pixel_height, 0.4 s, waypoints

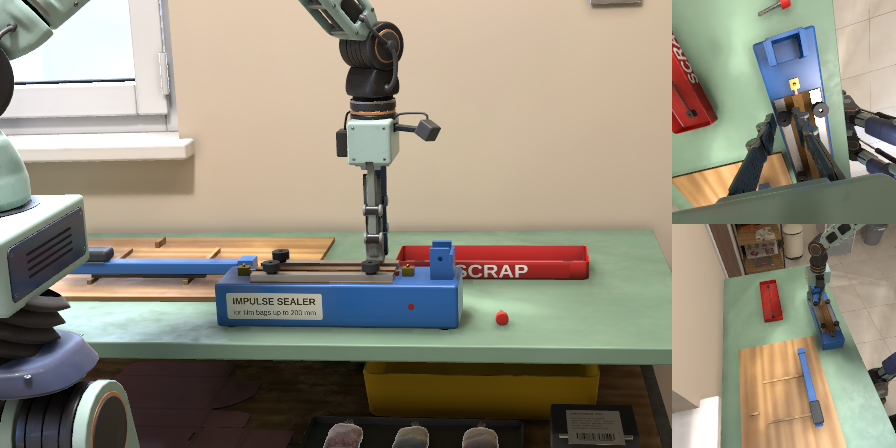R 39 401 1539, -1 100 0, -18 0 -98, 30. Base. Camera 504, -1 23 97, 100 5 0

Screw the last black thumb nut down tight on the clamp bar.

R376243102500449500482
